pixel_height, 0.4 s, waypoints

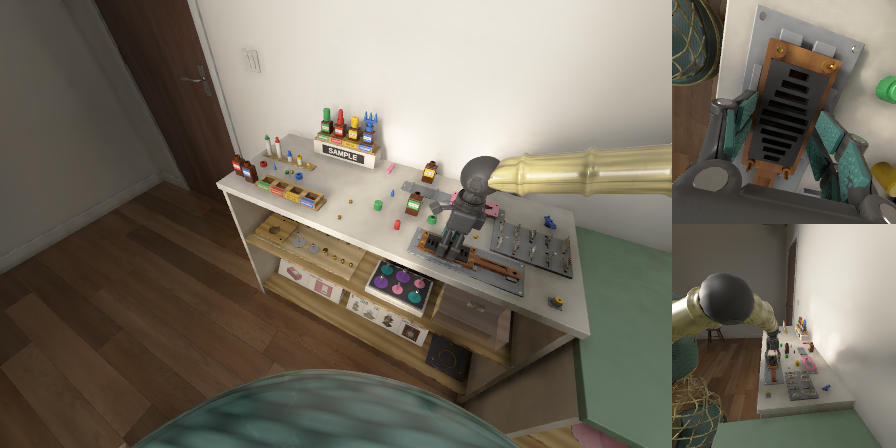R 321 556 470, 0 100 1, 48 -1 88, 67. Base. Head 10 45. Camera 593, 0 71 70, 100 0 0

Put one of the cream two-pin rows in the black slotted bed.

R465239058500500500487 B500500500
